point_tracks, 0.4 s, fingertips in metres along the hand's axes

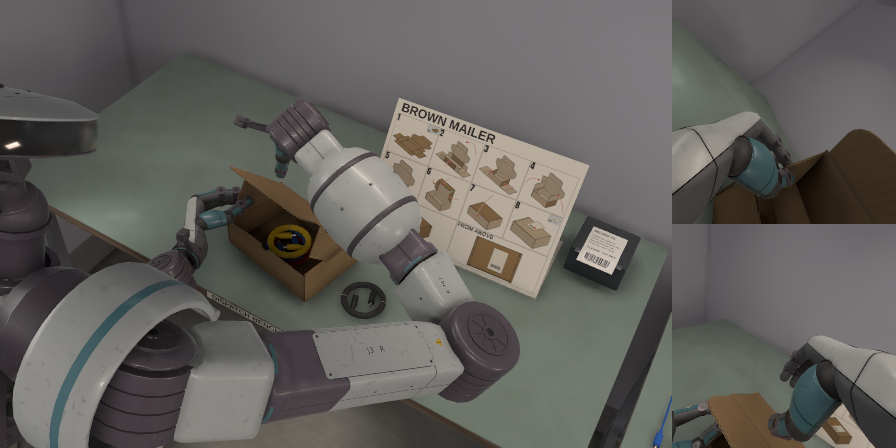R -92 -134 1489, -22 52 82, 31 -76 57, 56, tips 22 20 153, 30 96 154, 6 96 155. L -198 -50 1628, 84 -34 43, 54 58 -61, 0, tips 24 -48 153, 32 -64 153, 6 -66 154. Base. Camera 2053, 3 -69 -72
0: (299.2, 115.6, 1.390)
1: (281.3, 168.7, 1.468)
2: (294.8, 141.0, 1.511)
3 thumb: (0.022, 0.020, 0.153)
4 index: (0.030, 0.096, 0.154)
5 middle: (0.006, 0.096, 0.155)
10: (190.8, 218.3, 1.577)
11: (244.6, 202.2, 1.622)
12: (240.2, 197.0, 1.634)
13 thumb: (0.024, -0.048, 0.153)
14 index: (0.032, -0.064, 0.153)
15 middle: (0.006, -0.066, 0.154)
base: (0.000, 0.000, 0.000)

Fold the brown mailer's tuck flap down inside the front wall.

0: (290.2, 128.1, 1.380)
1: (272.1, 178.6, 1.462)
2: (291.6, 152.2, 1.501)
3 thumb: (0.021, 0.019, 0.153)
5 middle: (0.006, 0.095, 0.155)
10: (190.9, 218.2, 1.578)
11: (244.7, 202.3, 1.623)
12: (240.4, 197.2, 1.636)
13 thumb: (0.027, -0.086, 0.135)
14 index: (0.029, -0.046, 0.144)
15 middle: (0.007, -0.050, 0.145)
